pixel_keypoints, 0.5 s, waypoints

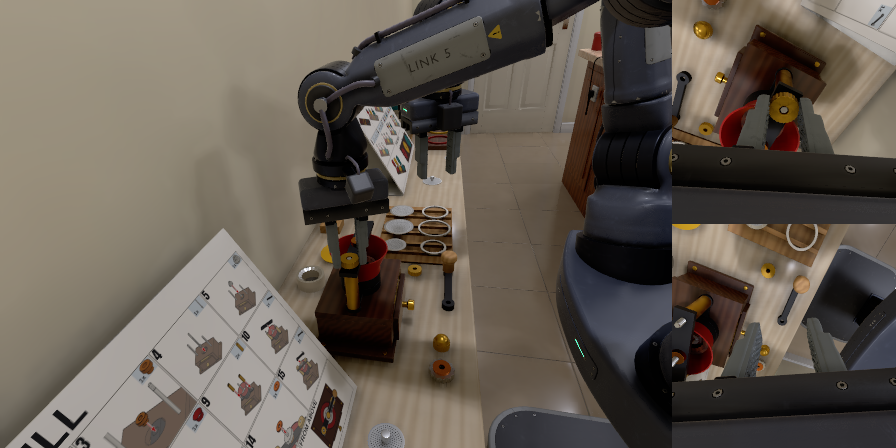R 172 -95 642, 9 86 50, 97 -19 15, 42. L 19 46 541, 9 87 49, -99 15 -8, 26. Base. Camera 1285, -9 -86 -50

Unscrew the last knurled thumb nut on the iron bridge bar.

R602308500 L506432502492553495532539508 B500500500
